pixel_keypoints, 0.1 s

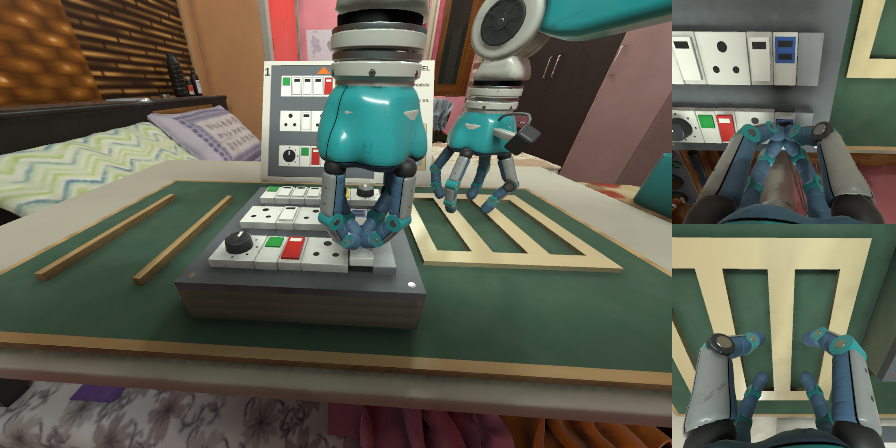R 201 -41 381, 0 86 51, -66 -38 64, 57, tips 0 -35 123, 35 0 123, 0 35 123, -35 0 123. L 24 11 232, -2 85 52, 74 -34 58, 5, tips 0 8 120, 6 0 120, 0 -10 121, -7 0 120. Camera 210, 0 -87 -50

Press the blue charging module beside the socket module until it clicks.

R649339506652474500601450508t500500500i501500499m500500500 L534363572530543541516555555t500496500i493500497m500510496r506500498
